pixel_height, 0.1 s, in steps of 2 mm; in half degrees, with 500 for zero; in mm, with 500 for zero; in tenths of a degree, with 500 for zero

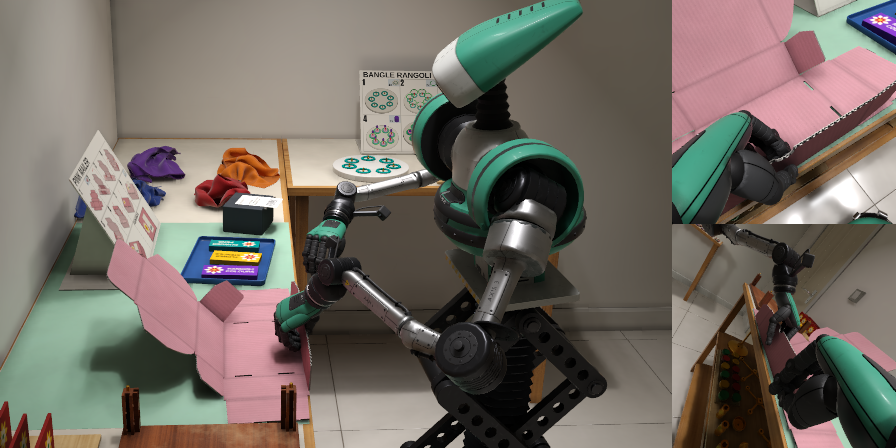R 4 815 1860, -13 88 -46, -24 -47 -85, 0, tips 12 44 119, 23 45 124, 4 51 126, -13 51 121, -28 53 109. L -47 856 1664, 15 90 40, 99 -14 -8, 2, tips 19 -39 121, 21 -58 126, 5 -54 123, -12 -51 121, -27 -53 109. Base. Camera 1688, 1 35 94, 100 -3 0

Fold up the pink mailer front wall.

R326276437500500500501t501492503i500505502m500499500r500500500 L302334416500482501503t499503500i500494500m500495500r500495500l500494500 B500500500
